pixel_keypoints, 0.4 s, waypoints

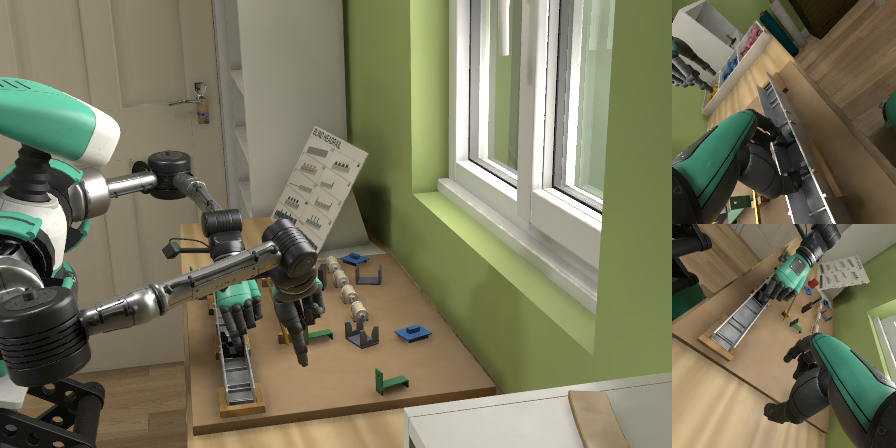R -57 186 1251, 20 93 32, -18 -29 94, 44, tips 15 6 125, 15 87 125, 6 44 74, -10 40 66, -21 39 60. L -180 213 1492, 16 94 31, -18 -28 94, 34, tips 15 -12 124, 15 -77 125, 6 -45 63, -10 -43 56, -22 -42 51. Base. Camera 686, -4 -95 -30

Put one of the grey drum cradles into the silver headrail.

R445574500465692501459667498t500500500i500500500m500500500r500500500l500500499 L389584500401663502403683499t500502500i500498500m500500500r500501500l501501501 B500500500
